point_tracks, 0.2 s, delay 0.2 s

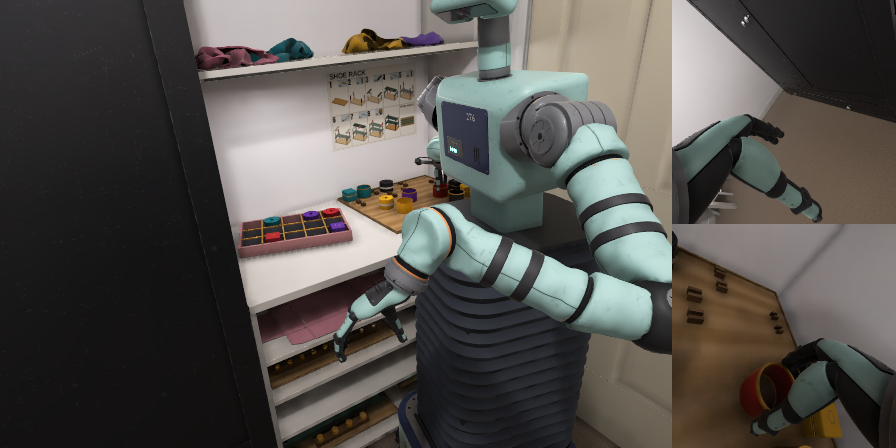R 412 -150 1617, 10 91 39, 41 -40 82, 72, tips 12 -3 105, 18 82 105, 3 81 105. L 56 186 635, 9 91 40, 97 -18 18, 81, tips 13 10 103, 18 -89 104, 3 -90 105. Base. Camera 590, -9 -91 -40
0: (439.6, 155.1, 1.570)
1: (437.0, 188.7, 1.579)
2: (441.8, 181.2, 1.655)
3: (0.012, -0.003, 0.105)
4: (0.018, 0.082, 0.105)
5: (0.003, 0.081, 0.105)
10: (366.5, 276.5, 0.587)
11: (401.6, 335.7, 0.644)
12: (339.9, 350.7, 0.626)
13: (0.013, 0.010, 0.103)
14: (0.018, -0.089, 0.104)
15: (0.003, -0.090, 0.105)
base: (0.000, 0.000, 0.000)

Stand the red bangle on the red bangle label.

0: (439.4, 155.1, 1.570)
1: (437.4, 187.7, 1.590)
2: (440.9, 182.1, 1.646)
3: (0.012, 0.009, 0.105)
4: (0.018, 0.069, 0.105)
5: (0.003, 0.068, 0.105)
10: (366.7, 276.4, 0.587)
11: (401.7, 335.6, 0.644)
12: (340.0, 350.5, 0.626)
